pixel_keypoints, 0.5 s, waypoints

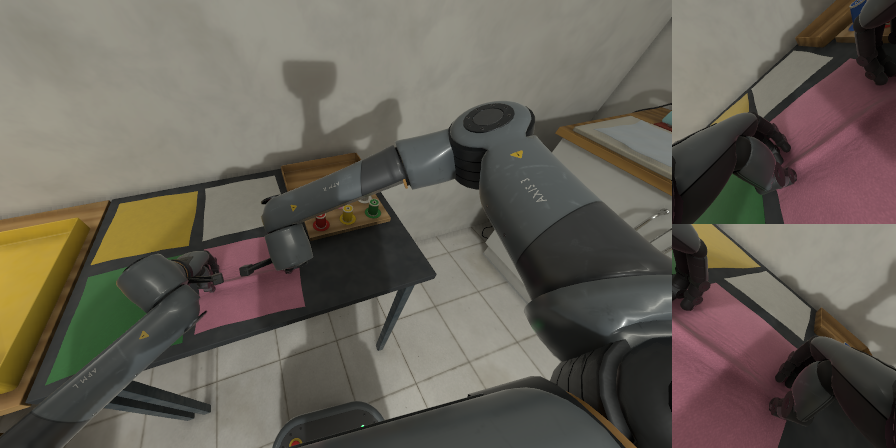R -131 101 652, -1 66 75, -28 -72 63, 23, tips 17 23 123, 25 62 125, 6 63 124, -13 41 66. L -313 145 613, 0 67 74, 27 72 -64, 20, tips 16 -31 124, 26 -73 125, 6 -62 125, -13 -40 67. Base. Head -12 48. Camera 553, 0 -67 -74

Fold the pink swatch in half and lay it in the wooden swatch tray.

R443515505452561515450552493t501510498i499491497m500495499r500500494 L356544507376591515376580495t502489496i499508499m500508498r500500496 B500500500 E500500
